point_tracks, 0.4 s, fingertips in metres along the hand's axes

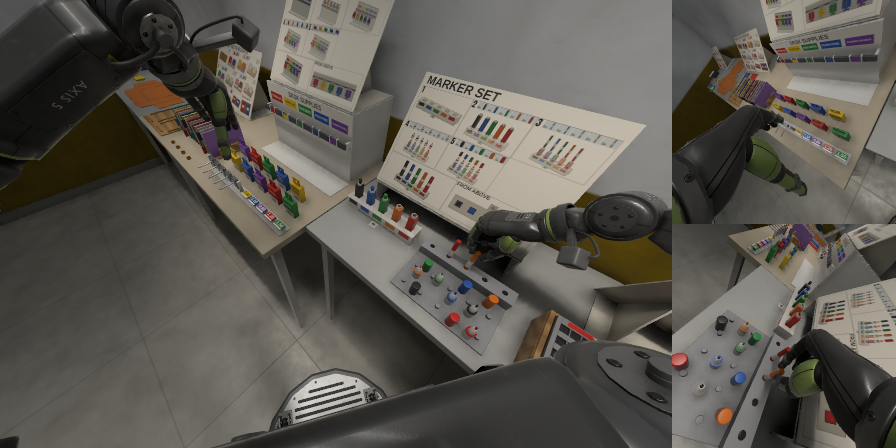R 323 65 506, 0 65 76, -68 -56 48, 2, tips 15 35 124, 16 59 126, 7 44 74, -10 40 66, -21 39 60. L -212 -171 445, 0 66 75, 21 73 -64, 96, tips 15 12 123, 21 -106 124, 4 -106 125, -13 -107 122, -28 -104 102. Base. Camera 523, 0 -66 -75
0: (509.0, 215.6, 0.416)
1: (482.5, 254.7, 0.501)
2: (473.1, 248.8, 0.511)
3 thumb: (0.015, 0.035, 0.124)
4 index: (0.016, 0.059, 0.126)
5 middle: (0.007, 0.044, 0.074)
6 ring: (-0.010, 0.040, 0.066)
7 little: (-0.021, 0.039, 0.060)
10: (201.0, 64.8, 0.355)
11: (225.3, 152.2, 0.408)
12: (230.7, 123.6, 0.482)
13 thumb: (0.015, 0.012, 0.123)
14 index: (0.021, -0.106, 0.124)
15 middle: (0.004, -0.106, 0.125)
16 ring: (-0.013, -0.107, 0.122)
17 little: (-0.028, -0.104, 0.102)
base: (0.000, 0.000, 0.000)

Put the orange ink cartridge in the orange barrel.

0: (511.9, 212.6, 0.410)
1: (484.2, 252.4, 0.496)
2: (475.4, 246.9, 0.505)
3 thumb: (0.016, 0.045, 0.121)
4 index: (0.018, 0.049, 0.122)
5 middle: (0.007, 0.044, 0.071)
6 ring: (-0.010, 0.040, 0.063)
7 little: (-0.021, 0.039, 0.057)
10: (201.1, 64.8, 0.355)
11: (225.3, 152.2, 0.408)
12: (230.7, 123.5, 0.482)
